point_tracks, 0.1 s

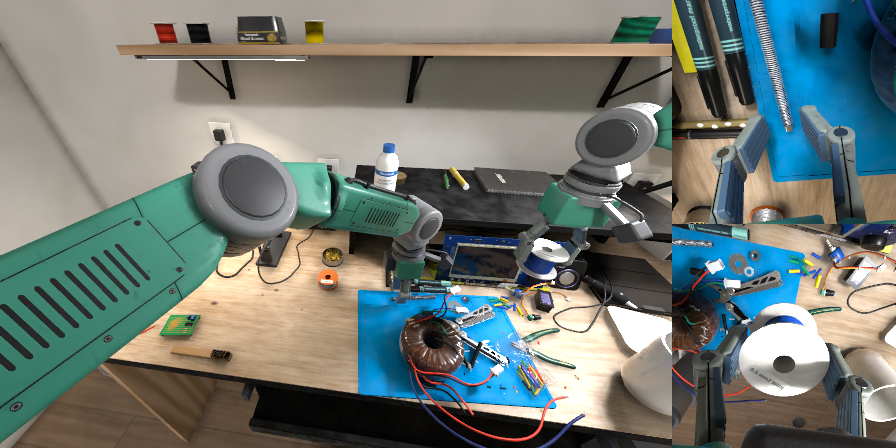R 376 58 465, 0 81 59, 99 6 -8, 62. L 153 165 622, 0 81 59, 4 59 -81, 30. Base. Camera 531, 0 -81 -59
0: (579.0, 197.4, 0.395)
1: (518.2, 253.3, 0.468)
2: (566.3, 256.5, 0.462)
10: (406.2, 254.6, 0.551)
11: (400.6, 299.5, 0.602)
12: (395.7, 283.0, 0.642)
base: (0.000, 0.000, 0.000)

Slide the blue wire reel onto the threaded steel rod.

0: (579.2, 197.3, 0.394)
1: (521.2, 253.4, 0.468)
2: (563.5, 256.3, 0.462)
10: (405.3, 258.4, 0.558)
11: (399.9, 302.3, 0.609)
12: (395.1, 285.8, 0.649)
